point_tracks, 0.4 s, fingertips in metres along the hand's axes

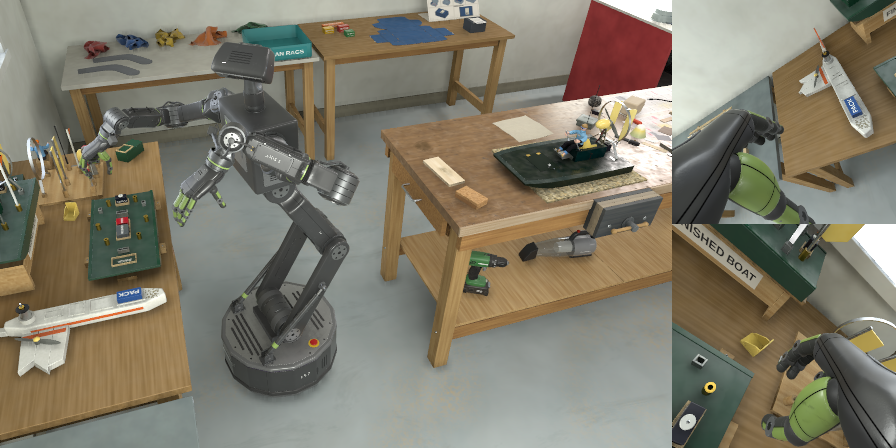R -864 -187 1963, -1 78 63, -95 18 -24, 50, tips 15 14 124, 24 80 125, 6 79 125, -10 40 66, -22 39 59. L -350 -35 1394, -1 78 63, 87 -31 40, 96, tips 15 12 123, 21 -106 124, 4 -106 125, -13 -107 122, -28 -104 102. Base. Camera 1231, 1 -78 -62
0: (89.5, 143.1, 1.887)
1: (108.7, 170.2, 1.971)
2: (88.3, 173.2, 1.954)
3 thumb: (0.015, 0.014, 0.124)
4 index: (0.024, 0.080, 0.125)
5 middle: (0.006, 0.079, 0.125)
6 ring: (-0.010, 0.040, 0.066)
7 little: (-0.022, 0.039, 0.059)
10: (192.8, 170.8, 1.319)
11: (221.2, 203.2, 1.417)
12: (178.1, 216.4, 1.371)
13 thumb: (0.015, 0.012, 0.123)
14 index: (0.021, -0.106, 0.124)
15 middle: (0.004, -0.106, 0.125)
16 ring: (-0.013, -0.107, 0.122)
17 little: (-0.028, -0.104, 0.102)
base: (0.000, 0.000, 0.000)

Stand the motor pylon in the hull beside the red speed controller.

0: (83.1, 129.3, 1.929)
1: (102.0, 156.5, 2.013)
2: (82.0, 159.3, 1.996)
5 middle: (0.006, 0.080, 0.125)
10: (192.7, 170.6, 1.320)
11: (221.2, 203.0, 1.418)
12: (178.0, 216.2, 1.372)
